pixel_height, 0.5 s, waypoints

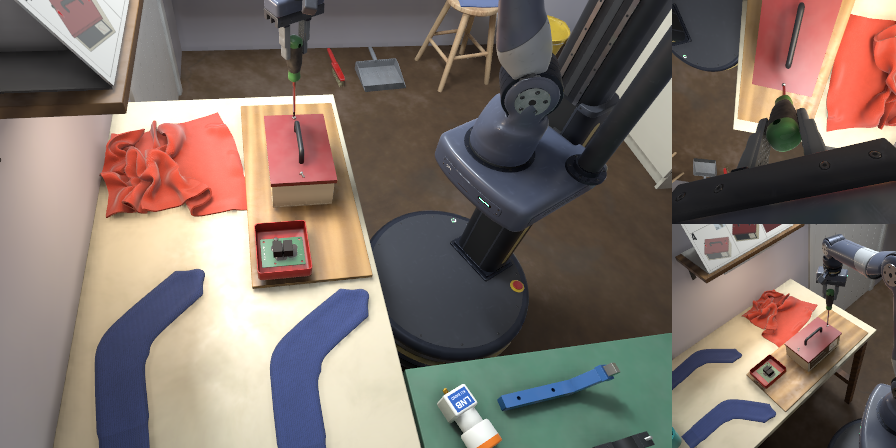R -42 559 870, 0 100 -1, -78 0 -62, 32. Base. Camera 843, 6 80 60, 100 -8 0

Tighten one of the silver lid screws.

R293049282499442500468 B500500500
